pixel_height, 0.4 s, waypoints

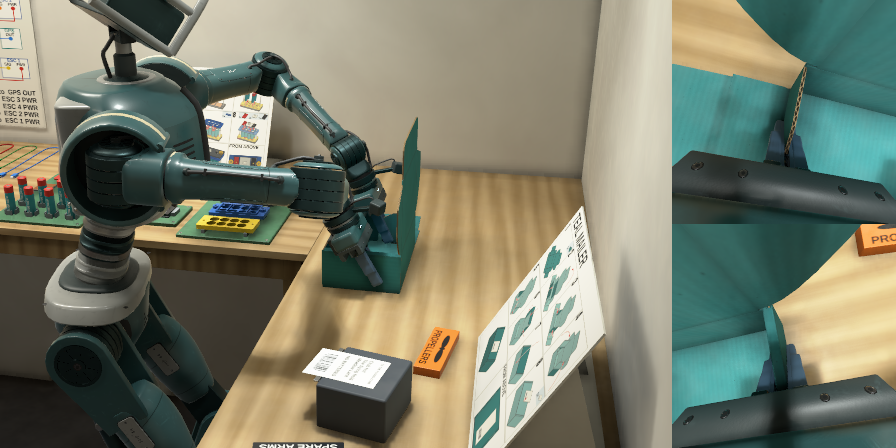R 78 748 1528, 49 86 -10, -21 0 -98, 9. L 113 761 1759, 42 90 -8, -19 0 -98, 3. Base. Camera 779, 0 38 92, 100 0 0

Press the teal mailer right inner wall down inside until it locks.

R376288005502498501498 L386243000500500500498
